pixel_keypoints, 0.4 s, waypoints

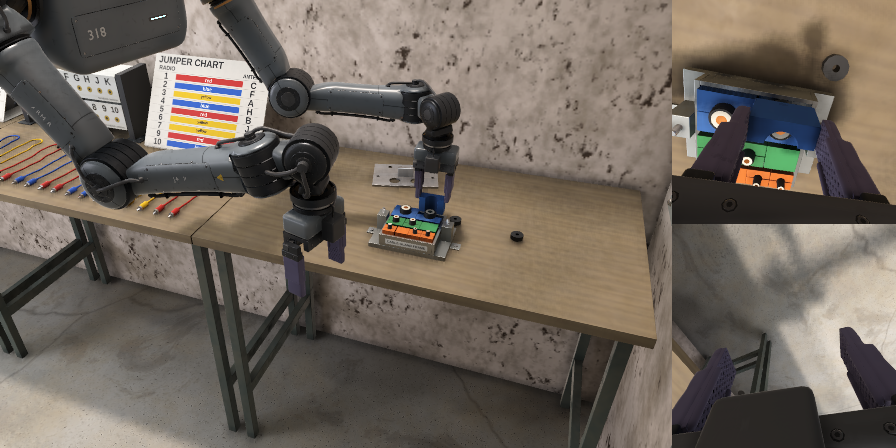R -30 75 905, 3 84 55, -59 46 -67, 94. L 231 -72 1332, 3 84 55, 93 18 -32, 58. Base. Camera 775, -3 -84 -55

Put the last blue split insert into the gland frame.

R477473500 L598391503609463503581455501 B500500500
